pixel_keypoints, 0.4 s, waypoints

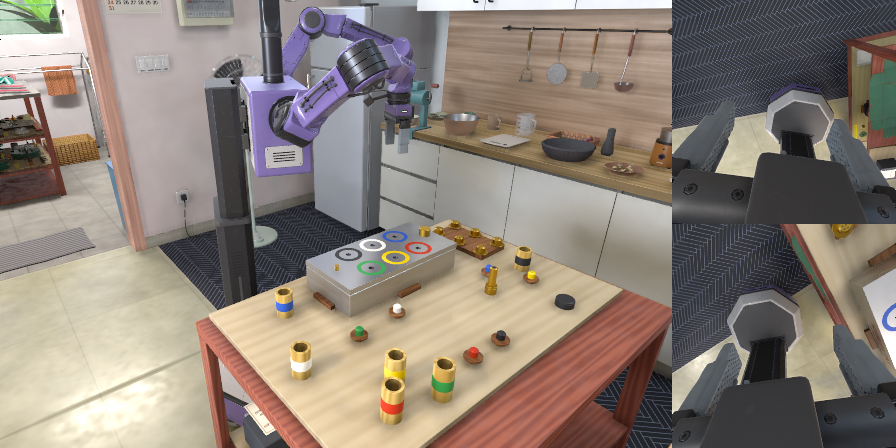R 180 -237 1370, 1 91 42, 26 40 -88, 94. L 239 -438 1751, 1 91 42, 26 40 -88, 94. Base. Camera 634, -1 -91 -42

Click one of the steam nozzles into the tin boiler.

R560319500552374500566387500 L562279500566332500555324500 B516500491
